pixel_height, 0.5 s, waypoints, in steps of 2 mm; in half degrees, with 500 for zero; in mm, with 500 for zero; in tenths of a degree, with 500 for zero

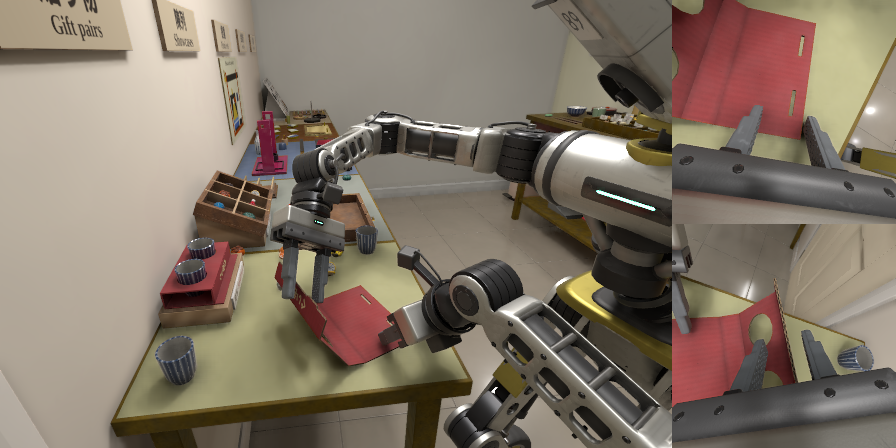R -59 324 433, -8 69 -71, -76 -51 -41, 42. L 92 411 442, -33 77 54, 88 4 48, 50. Base. Camera 1248, -1 44 90, 100 3 0

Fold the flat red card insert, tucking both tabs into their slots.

R305303450504500490500 L400337412498499496499 B500500500
